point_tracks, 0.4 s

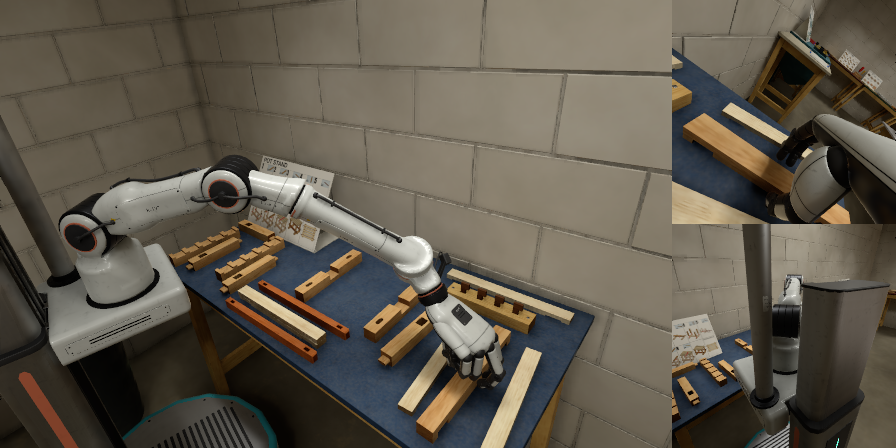R 301 328 926, 10 87 48, 72 27 -64, 56, tips 22 28 176, 33 105 178, 9 105 178, -14 57 94, -31 56 85. Base. Camera 804, -10 -87 -47
0: (470.2, 327.8, 0.869)
1: (452.2, 359.2, 0.951)
2: (483.2, 375.8, 0.902)
3: (0.022, 0.028, 0.176)
4: (0.033, 0.105, 0.178)
5: (0.009, 0.105, 0.178)
6: (-0.014, 0.057, 0.094)
7: (-0.031, 0.056, 0.085)
base: (0.000, 0.000, 0.000)

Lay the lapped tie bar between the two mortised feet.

0: (469.6, 333.9, 0.877)
1: (451.9, 364.6, 0.959)
2: (482.6, 381.3, 0.910)
6: (-0.014, 0.058, 0.093)
7: (-0.030, 0.056, 0.085)
